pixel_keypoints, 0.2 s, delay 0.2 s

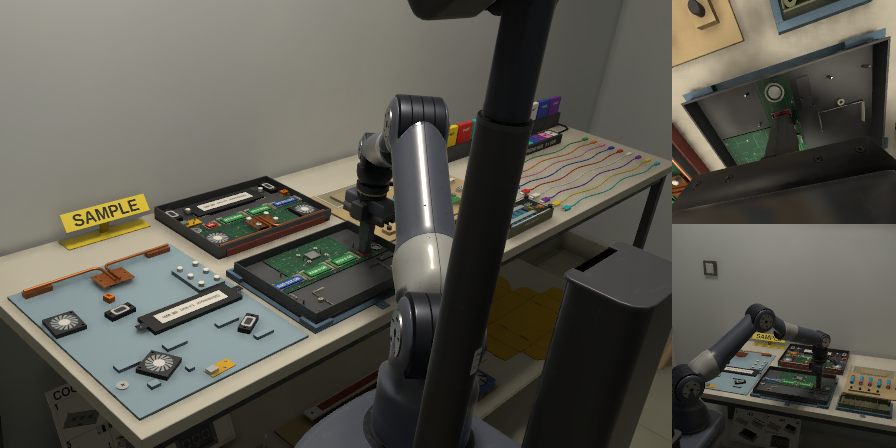R 63 47 1677, -10 89 44, 72 37 -59, 0. Base. Camera 809, 10 -89 -44

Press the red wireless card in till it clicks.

R533470504523540504530545504 B500500500
